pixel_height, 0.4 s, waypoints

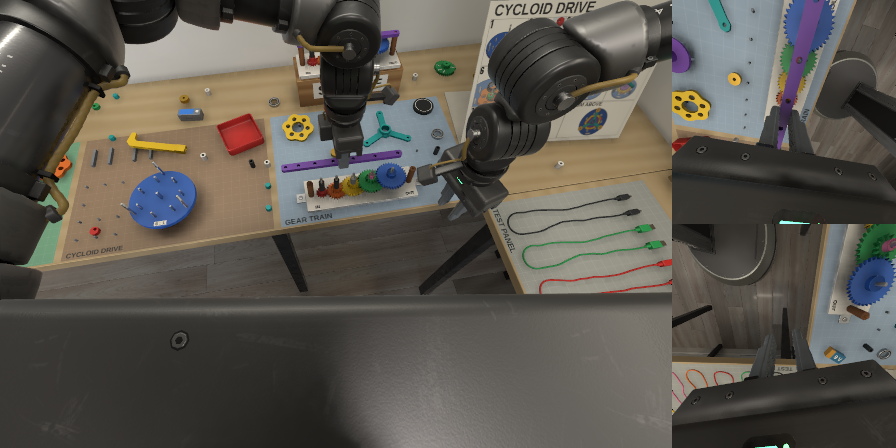R 217 509 271, 0 100 0, -42 0 91, 24. L 13 509 384, -1 100 -1, 16 0 -99, 14. Base. Camera 630, 0 91 42, 100 0 0

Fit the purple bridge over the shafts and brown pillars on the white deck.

R449206120 L362164100500500499486 B500500500
